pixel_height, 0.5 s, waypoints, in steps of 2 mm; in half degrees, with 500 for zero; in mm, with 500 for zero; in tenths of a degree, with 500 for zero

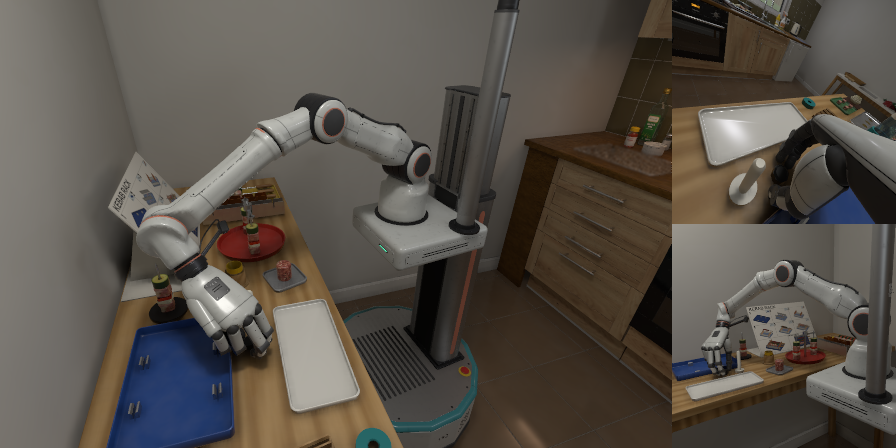R -188 608 577, 9 99 11, 79 0 -61, 39, tips 21 36 177, 33 97 178, 9 97 178, -14 57 94, -30 55 85. Base. Camera 1481, 0 48 87, 100 0 0

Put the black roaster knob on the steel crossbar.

R248338437500502500483t500509500i500493500m500491500r500500500l500500500 B500500500
